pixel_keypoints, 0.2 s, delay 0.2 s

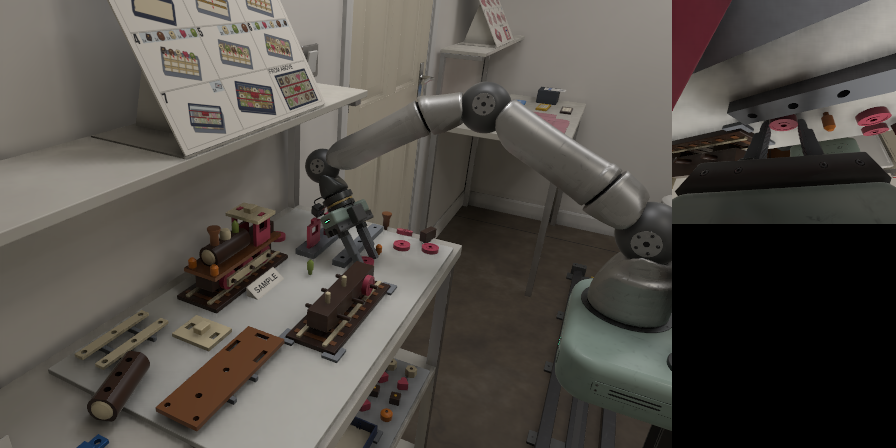R 65 74 1172, 42 91 -3, 68 -29 68, 38. Base. Camera 591, 4 -90 -43

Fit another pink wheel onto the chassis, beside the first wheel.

R509464488524546492539534489 B500500500
